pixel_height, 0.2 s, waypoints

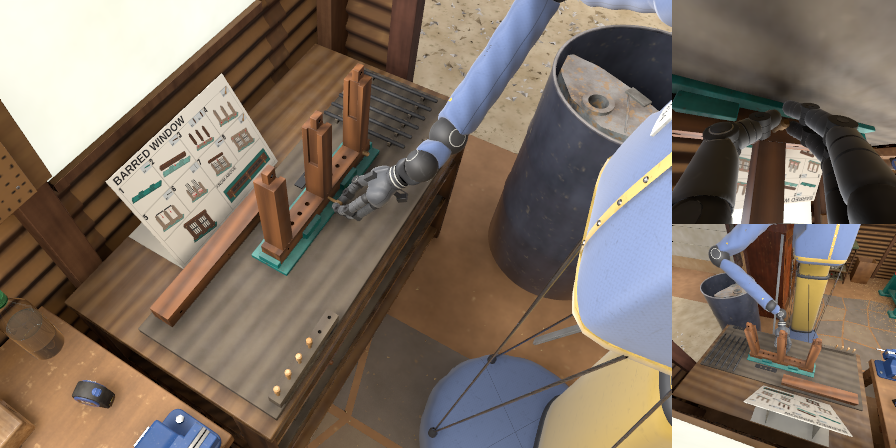R 23 1183 856, -68 72 11, -16 0 -99, 3, tips 0 -15 176, 15 8 177, -15 14 178. Base. Camera 1239, 0 83 56, 100 0 0

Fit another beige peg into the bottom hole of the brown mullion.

R341202056500500500497t500503499i500501500m500495498 B500500500
